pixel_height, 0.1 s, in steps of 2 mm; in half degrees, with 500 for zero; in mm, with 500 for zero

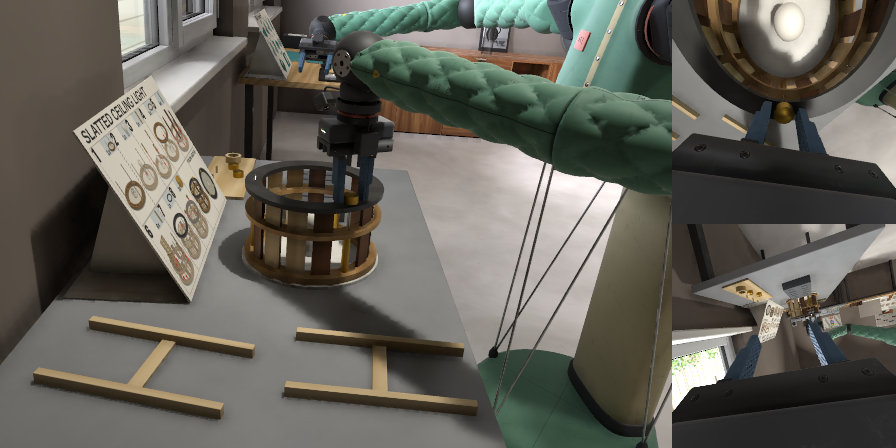R -43 286 1740, -8 42 -90, 100 -1 -9, 66. L 50 338 885, 1 100 0, 90 -1 44, 34. Camera 1259, 3 41 91, 100 -8 0

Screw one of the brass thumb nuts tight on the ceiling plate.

R313068486 L350192460500500501466
